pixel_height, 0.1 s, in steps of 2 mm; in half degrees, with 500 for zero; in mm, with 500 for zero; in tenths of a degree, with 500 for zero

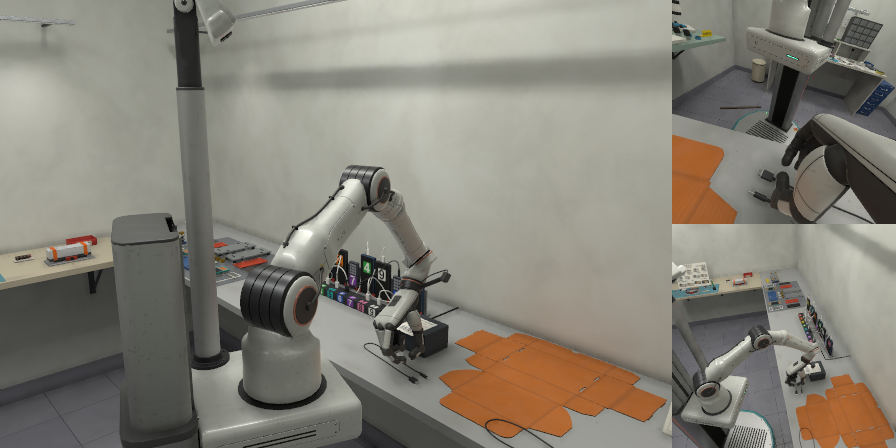R 190 711 1334, 22 94 -25, -85 5 -52, 2, tips 24 49 154, 26 84 157, 8 62 105, -14 57 93, -30 56 85. Base. Camera 1538, 0 24 97, 100 1 0

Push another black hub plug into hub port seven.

R407367405501500500501t500500500i500500500m500500500r500501500l500500500 B500500500
